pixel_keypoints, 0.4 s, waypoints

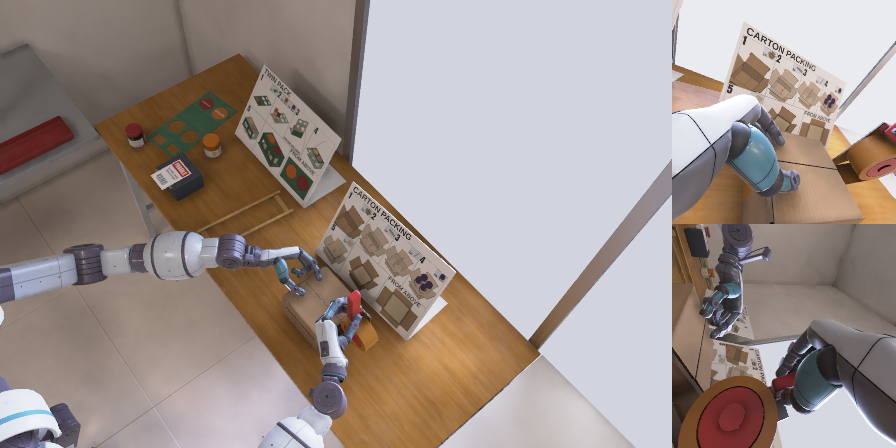R 37 244 1723, 56 -46 69, -50 -85 -16, 15, tips 8 40 151, 30 69 153, 8 82 157. L -82 178 1902, 62 78 13, -69 61 -38, 30, tips 24 -23 153, 22 -93 155, 8 -54 91. Base. Camera 1828, 5 -54 -84

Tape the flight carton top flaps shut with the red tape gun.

R485668498514636497509627500t526533488i499490495m499479490 L447542501465598501479579503t497501500i499499499m500500500 B500500500
